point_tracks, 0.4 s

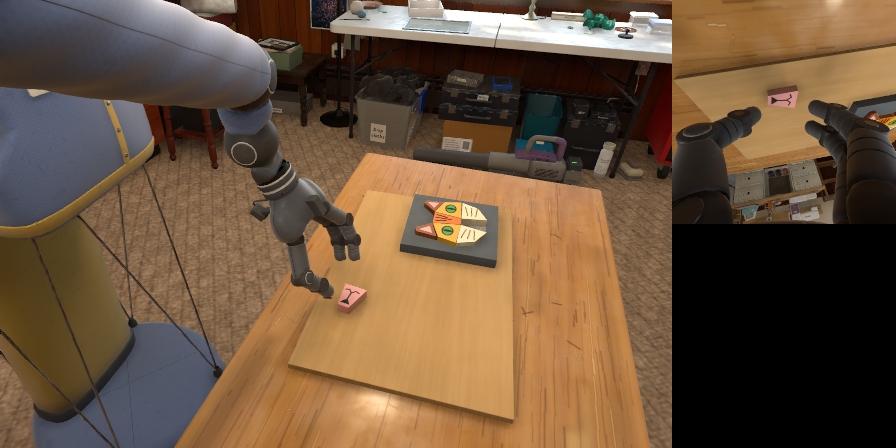R -1 76 803, 44 73 52, 40 -68 61, 60, tips 0 -42 177, 15 41 178, -15 41 178. Base. Camera 1393, 0 -81 -58
0: (299.9, 215.2, 0.741)
1: (324.3, 285.8, 0.778)
2: (343.4, 250.6, 0.828)
3: (0.000, -0.042, 0.177)
4: (0.015, 0.041, 0.178)
5: (-0.015, 0.041, 0.178)
base: (0.000, 0.000, 0.000)

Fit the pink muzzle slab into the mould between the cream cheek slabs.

0: (307.3, 214.8, 0.740)
1: (326.6, 286.5, 0.779)
2: (346.1, 252.2, 0.830)
4: (0.015, 0.042, 0.178)
